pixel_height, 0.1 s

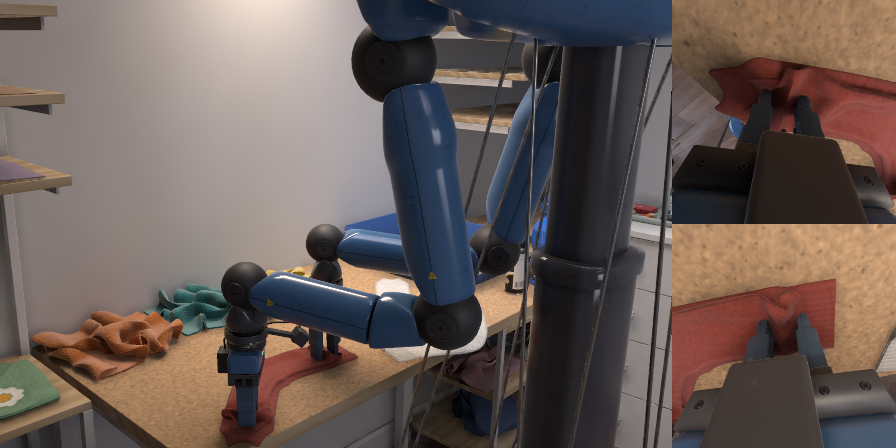R -15 597 1266, 0 100 0, 82 0 58, 28. L -138 598 1028, 0 100 0, 0 0 100, 28. Base. Camera 615, 0 26 97, 100 -1 0

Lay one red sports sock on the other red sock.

R324350016500500500500 L247412016500500500501 B500500500
